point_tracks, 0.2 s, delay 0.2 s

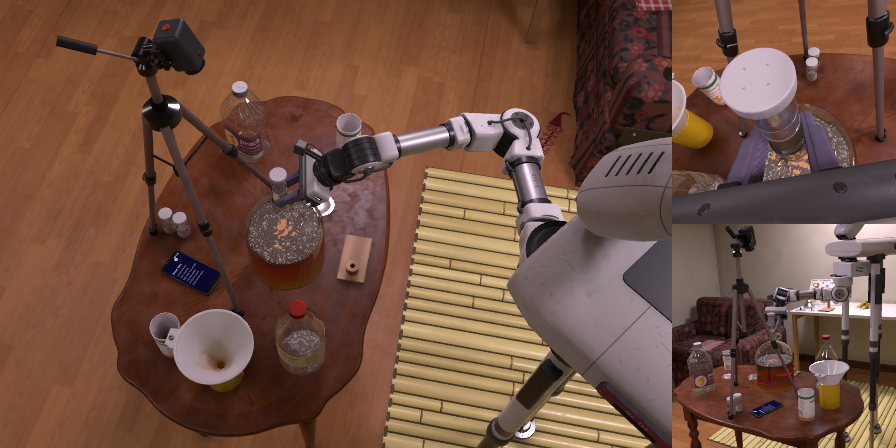R -120 -65 1588, -77 34 54, -3 -87 50, 33. Base. Camera 1639, 0 -51 -86
0: (321.6, 172.7, 1.523)
1: (280.0, 203.5, 1.575)
2: (280.2, 183.2, 1.601)
base: (0.000, 0.000, 0.000)

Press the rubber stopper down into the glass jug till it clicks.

0: (321.4, 174.3, 1.525)
1: (280.0, 199.0, 1.585)
2: (280.1, 191.0, 1.596)
